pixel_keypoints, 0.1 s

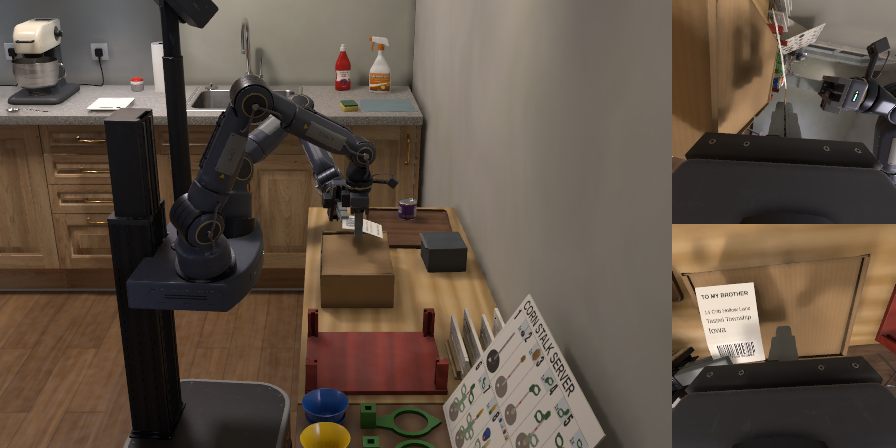R 59 23 1977, 0 92 38, 1 38 -92, 0. L 23 -18 2063, 17 50 -85, 11 -86 -49, 0. Base. Camera 938, 0 -92 -39

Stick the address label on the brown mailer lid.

R527443518526503518526508518 L496472504503501505502507503 B500500500
